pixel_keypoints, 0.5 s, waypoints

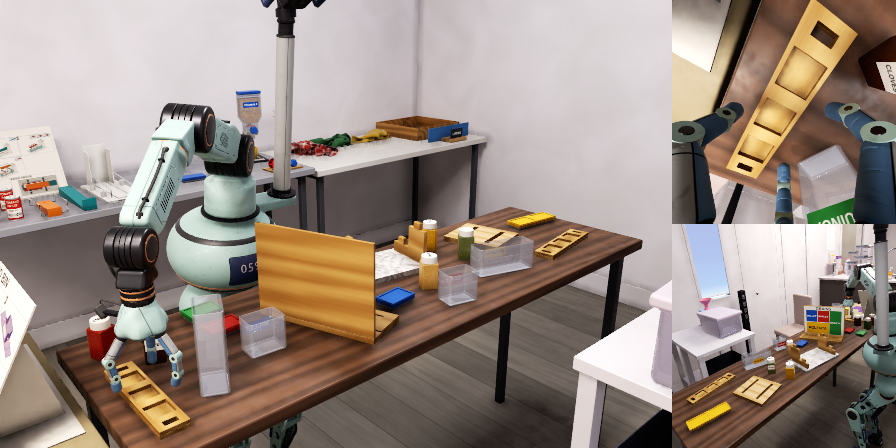R -351 279 1153, 2 95 31, 77 -21 60, 102, tips 0 -59 147, 51 30 146, -51 29 147. Base. Camera 1470, -2 -95 -31

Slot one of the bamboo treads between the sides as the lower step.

R307659507287761510343727505t500504500i494496500m506497500 B500500500
